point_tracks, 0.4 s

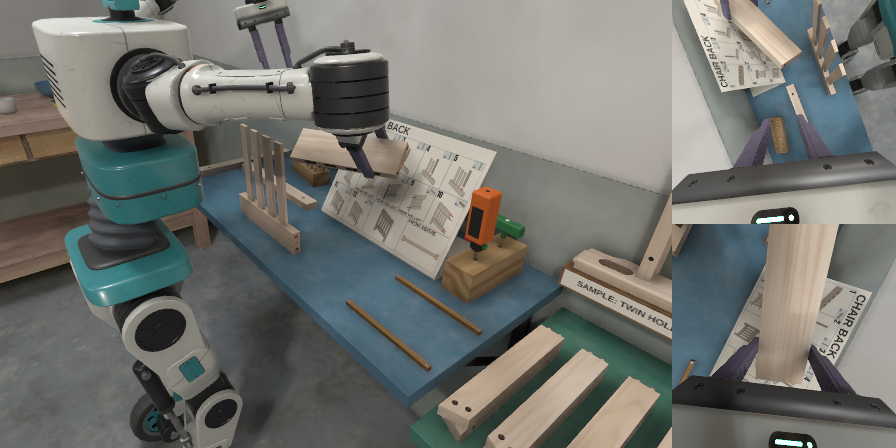R 91 -158 974, 32 42 85, 36 -88 30, 88. L -150 -406 1123, 26 88 40, -89 38 -25, 50. Base. Camera 563, 1 -87 -49
0: (360.6, 121.9, 0.872)
1: (366.7, 174.2, 0.958)
2: (382.2, 135.0, 0.990)
10: (263.5, 21.2, 1.074)
11: (266.0, 73.4, 1.114)
12: (290.3, 65.9, 1.131)
base: (0.000, 0.000, 0.000)

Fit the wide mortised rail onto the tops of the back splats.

0: (356.5, 97.6, 0.873)
1: (370.5, 142.5, 0.973)
2: (374.2, 103.1, 0.991)
10: (280.0, 18.7, 1.068)
11: (278.8, 70.2, 1.084)
12: (301.6, 66.7, 1.120)
